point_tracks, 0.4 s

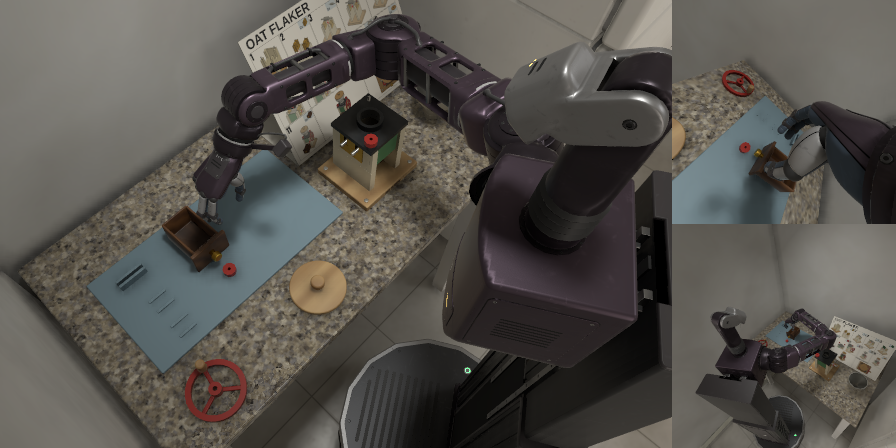R -190 -30 947, 0 50 87, -65 66 -38, 42, tips 13 12 104, 20 66 105, 5 67 105, -9 34 55, -18 33 50. Base. Camera 1001, 0 -50 -87
0: (212.8, 165.1, 0.843)
1: (239.1, 194.4, 0.958)
2: (213.4, 217.5, 0.935)
3: (0.013, 0.012, 0.104)
4: (0.020, 0.066, 0.105)
5: (0.005, 0.067, 0.105)
6: (-0.009, 0.034, 0.055)
7: (-0.018, 0.033, 0.050)
base: (0.000, 0.000, 0.000)

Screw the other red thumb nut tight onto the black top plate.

0: (209.9, 197.1, 0.879)
1: (231.2, 219.5, 0.997)
2: (214.6, 247.0, 0.968)
